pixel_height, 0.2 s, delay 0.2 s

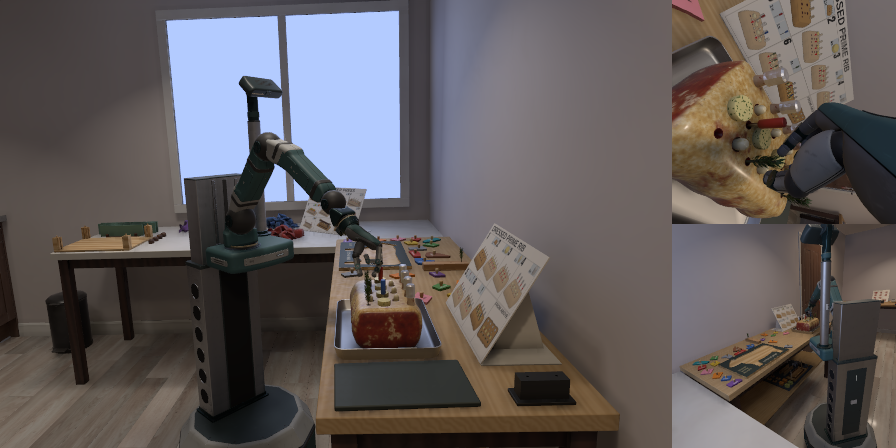R 76 392 1313, -11 86 -49, 98 0 -22, 12, tips 15 27 124, 15 67 125, 6 43 74. Base. Camera 559, -1 19 98, 100 3 0

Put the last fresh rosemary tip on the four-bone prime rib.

R367259203499499500504t500497500i500503500m500500500 B500500500
